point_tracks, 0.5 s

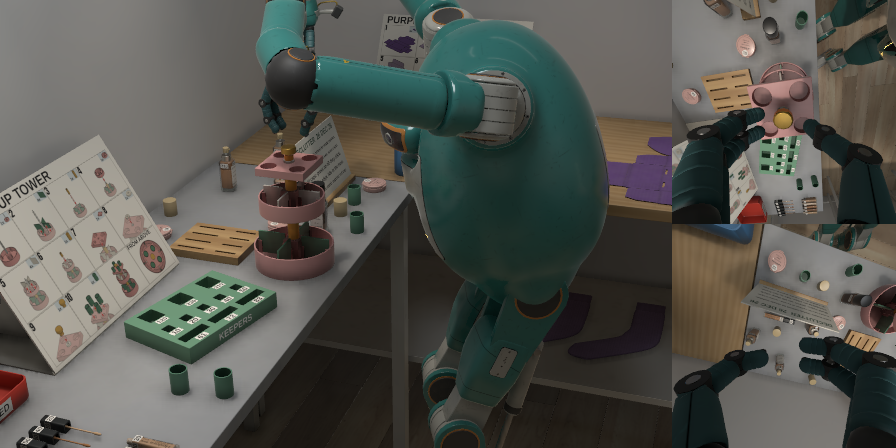R -62 -352 2183, 4 90 43, -3 43 -90, 30, tips 0 -24 130, 12 23 131, -12 23 131. L -85 -187 1880, 2 90 43, 84 22 -50, 42, tips 0 30 145, 12 -29 146, -12 -29 147. Base. Camera 914, -4 -90 -42
0: (303.7, 9.3, 2.131)
1: (307.4, 60.3, 2.205)
2: (306.1, 66.7, 2.160)
3: (0.000, -0.024, 0.130)
4: (0.012, 0.023, 0.131)
5: (-0.012, 0.023, 0.131)
10: (287.6, 63.5, 1.828)
11: (303.6, 127.7, 1.864)
12: (277.0, 122.1, 1.895)
13: (0.000, 0.030, 0.145)
14: (0.012, -0.029, 0.146)
15: (-0.012, -0.029, 0.147)
base: (0.000, 0.000, 0.000)

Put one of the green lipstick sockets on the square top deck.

0: (303.6, 9.6, 2.132)
1: (307.3, 60.6, 2.205)
2: (306.0, 66.9, 2.161)
4: (0.012, 0.022, 0.131)
10: (311.8, 68.2, 1.930)
11: (330.0, 127.8, 1.967)
12: (303.2, 124.1, 1.997)
13: (0.000, 0.031, 0.145)
14: (0.012, -0.030, 0.146)
